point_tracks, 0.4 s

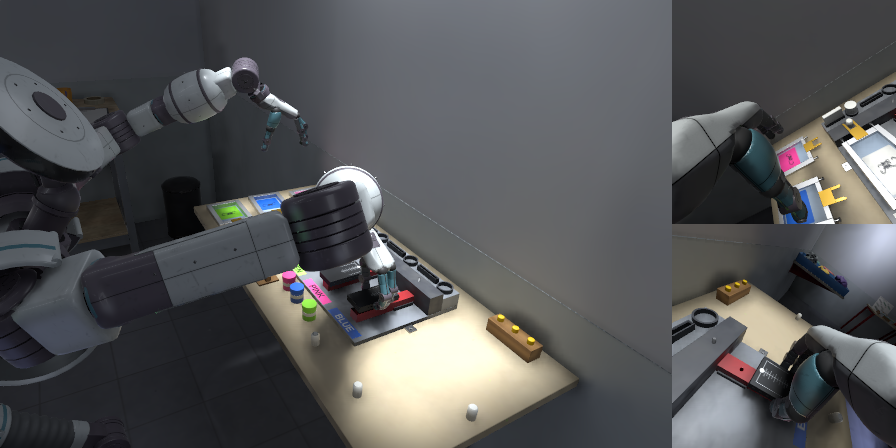R 95 170 1155, -3 88 47, 50 42 -76, 52, tips 21 21 153, 30 94 154, 6 94 154. L -169 -265 1553, -3 88 47, -86 21 -46, 119, tips 22 14 152, 30 -130 154, 6 -130 154. Base. Camera 1616, 4 -88 -46
0: (377.1, 250.2, 1.099)
1: (365.5, 284.4, 1.183)
2: (381.9, 300.1, 1.128)
3: (0.021, 0.021, 0.153)
4: (0.030, 0.094, 0.154)
5: (0.006, 0.094, 0.154)
10: (283.2, 106.2, 1.497)
11: (264.2, 145.4, 1.521)
12: (302.6, 139.8, 1.585)
13: (0.022, 0.014, 0.152)
14: (0.030, -0.130, 0.154)
15: (0.006, -0.130, 0.154)
base: (0.000, 0.000, 0.000)

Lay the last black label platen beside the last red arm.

0: (376.7, 254.2, 1.104)
1: (366.1, 289.4, 1.182)
2: (379.3, 302.1, 1.139)
3: (0.023, 0.046, 0.149)
4: (0.029, 0.078, 0.152)
5: (0.007, 0.085, 0.152)
